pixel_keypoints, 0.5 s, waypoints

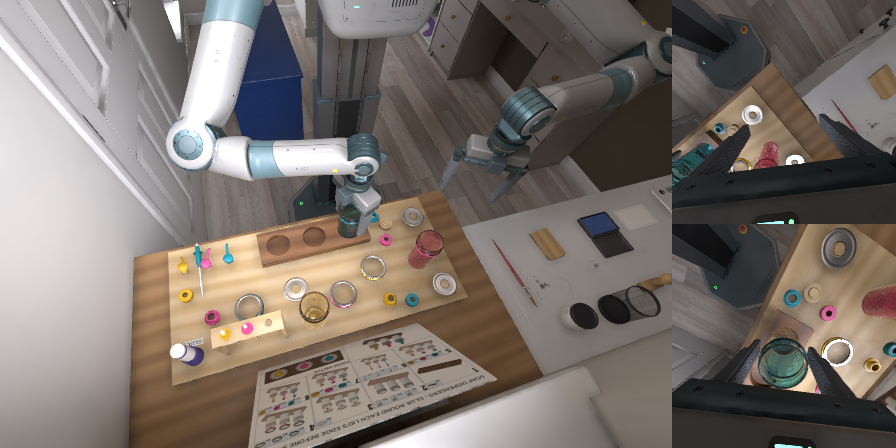R 41 -15 853, -5 49 87, 59 72 -37, 86. L 351 -88 806, -6 49 87, 97 23 -7, 128. Base. Camera 1656, 5 -49 -87

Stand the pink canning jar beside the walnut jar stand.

R522428413505450426530492422 L653404500 B500500500
